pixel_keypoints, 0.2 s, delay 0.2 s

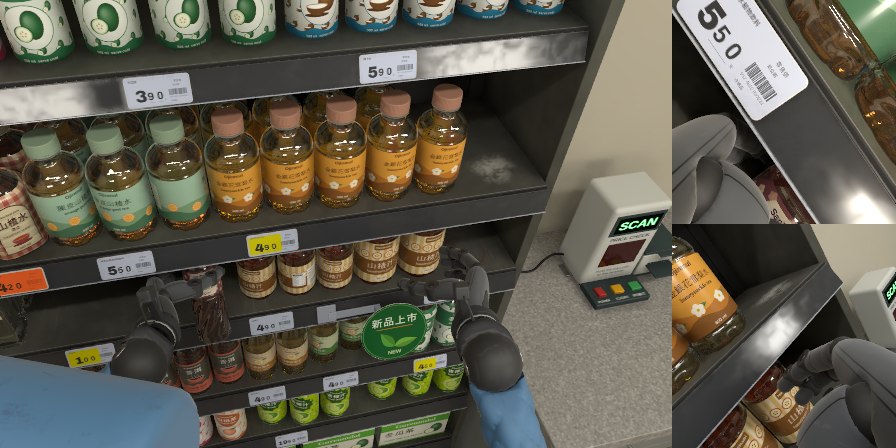R 145 73 903, -64 -21 74, 75 -40 53, 79, tips 17 -1 124, 28 94 124, 6 95 125, -17 96 121. L -218 74 948, 64 -41 65, 76 19 -62, 44, tips 17 -15 124, 26 -76 124, 6 -76 125, -15 -76 121. Camera 858, 2 -70 -71

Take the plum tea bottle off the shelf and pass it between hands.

R620663556535659522569601535t500500500i500500500m500501500r500500500 L309656499381607506363598498t504472494i499516497m500510497r500503499
